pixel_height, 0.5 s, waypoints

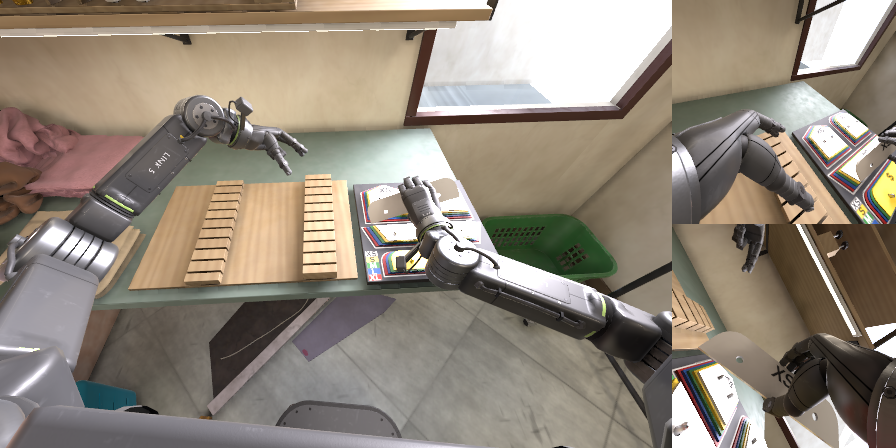R 164 429 413, 13 65 75, -37 -67 65, 45, tips 12 9 105, 17 67 105, 3 67 105, -11 67 102, -23 65 92. L -92 370 482, 69 67 -28, -21 -19 -96, 81, tips 12 10 103, 20 -87 105, 6 -89 105, -8 -34 55, -18 -33 50. Base. Head 4 51. Camera 582, 0 78 63, 100 0 0

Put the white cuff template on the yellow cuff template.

R423215134457509517485t500514498i500493499m500496499r500498500l500501500 L294159212500500500500t500500500i500498500m500500500l501500499 B500500500 E501500
